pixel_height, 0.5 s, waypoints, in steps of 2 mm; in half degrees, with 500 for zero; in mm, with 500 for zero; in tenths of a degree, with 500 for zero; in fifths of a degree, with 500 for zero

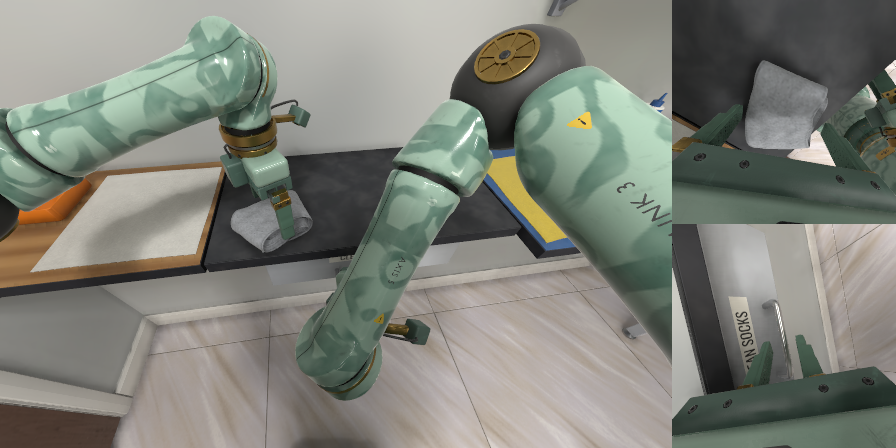R 59 419 220, 27 66 70, 11 70 -70, 33. L -111 292 297, 0 100 0, 57 0 -82, 110. Base. Head -8 48. Camera 1185, 0 74 67, 100 0 0

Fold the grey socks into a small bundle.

R367283380500500500500 L274222429500500500473 B500500500
